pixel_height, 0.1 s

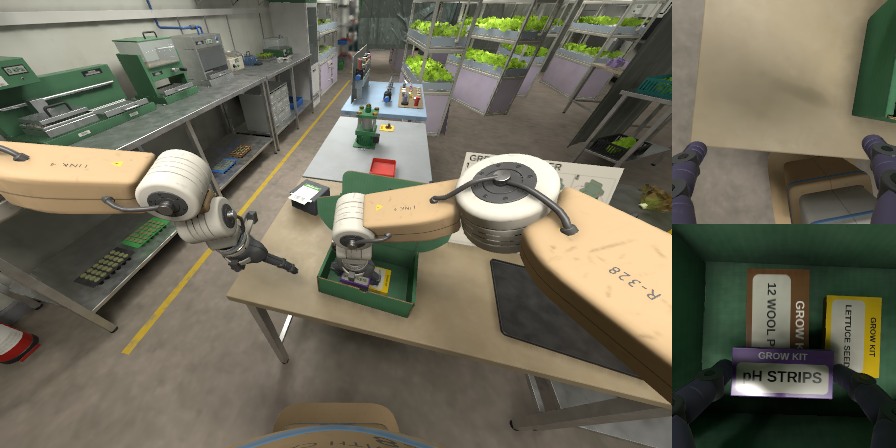R 57 554 350, 9 96 28, 95 0 -31, 79, tips 0 -49 146, 0 46 147. L -177 468 320, 11 96 26, 99 -9 -10, 126, tips 0 74 146, 0 -74 147. Base. Head 0 44. Camera 597, 0 70 72, 100 0 0

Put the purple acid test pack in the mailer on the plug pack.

R355276044500500500486t500508500i500489500 L264268129500500500500t500500500i500500500 B500500500 E499500
